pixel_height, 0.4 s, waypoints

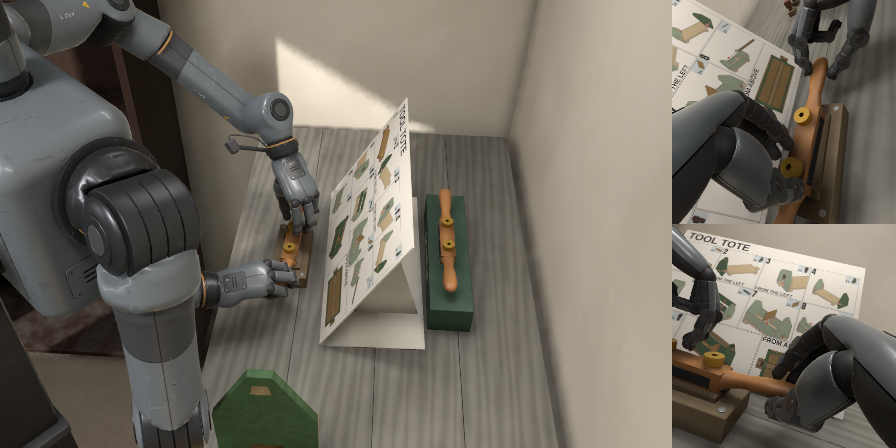R -101 998 895, 53 72 45, 83 -55 -8, 21, tips 17 28 124, 25 63 125, 6 66 125, -13 41 65. L -82 981 1042, -2 100 0, -56 -1 83, 30, tips 17 -23 124, 26 -70 125, 6 -70 125, -13 -40 66. Base. Camera 1063, 0 69 73, 100 0 0

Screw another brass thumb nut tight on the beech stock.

R279281065500500500498t500502499i500500500m500498500r500500499 L293221082500398500501t500500500i500499500m500500500r500500501 B500500500
